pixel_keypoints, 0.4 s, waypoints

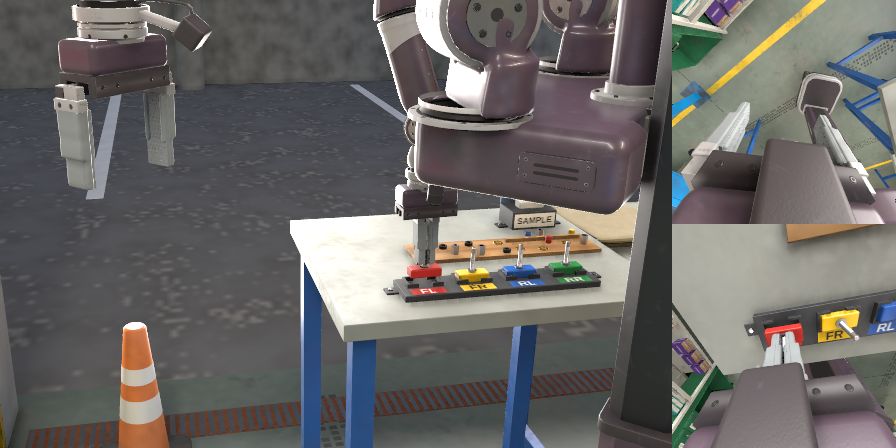R 152 54 1370, 1 95 30, 97 -8 22, 7. L -211 -60 791, -1 94 33, 53 -27 80, 94. Base. Camera 562, 1 -94 -33

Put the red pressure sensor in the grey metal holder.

R586449505580552503590550502 L278224500 B500500500
